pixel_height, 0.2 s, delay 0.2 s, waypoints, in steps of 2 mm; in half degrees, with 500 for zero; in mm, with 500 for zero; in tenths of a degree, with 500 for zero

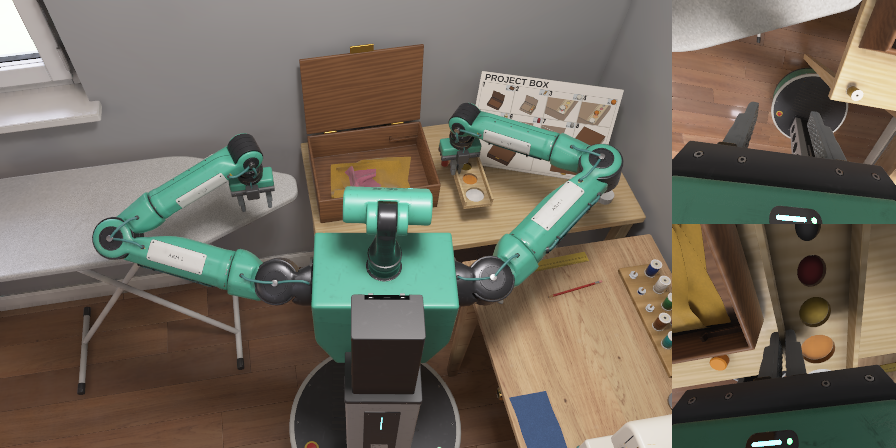R 319 1487 1245, 0 100 -1, 99 0 13, 5. L -248 1375 1043, 0 100 0, 99 0 16, 60. Base. Camera 2430, -2 82 58, 100 3 0

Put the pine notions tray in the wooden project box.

R439158482502502500495 L255204527501501500500 B500500500
